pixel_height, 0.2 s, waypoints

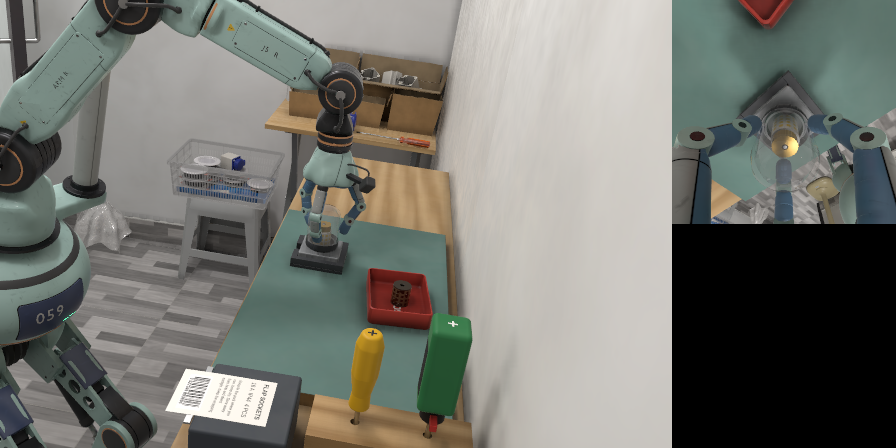R 42 519 1062, 1 100 -1, -98 0 -20, 55, tips 0 -34 146, 30 18 147, -32 18 146. Base. Camera 606, 5 43 90, 99 -12 0

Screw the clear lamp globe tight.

R324226088500484500510t500493500i505503499m496502500 B499500500
